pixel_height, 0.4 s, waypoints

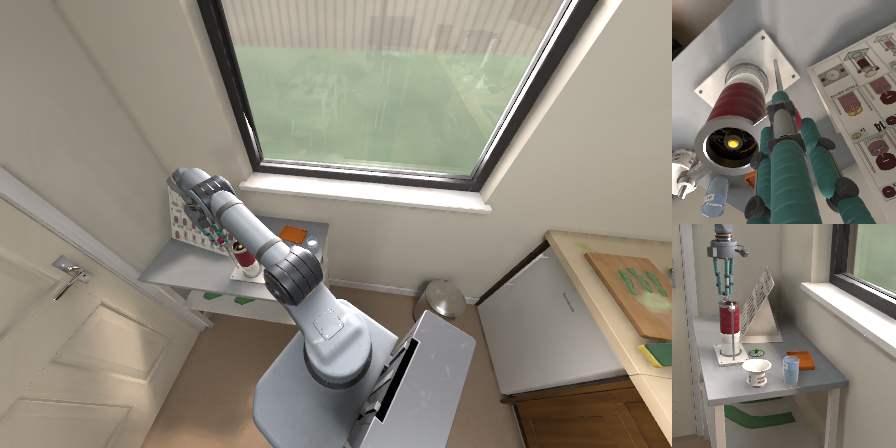R -482 740 576, 0 100 0, -100 0 7, 28. Base. Camera 990, 0 75 67, 100 0 0

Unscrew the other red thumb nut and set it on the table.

R219238249499512501491 B500500500
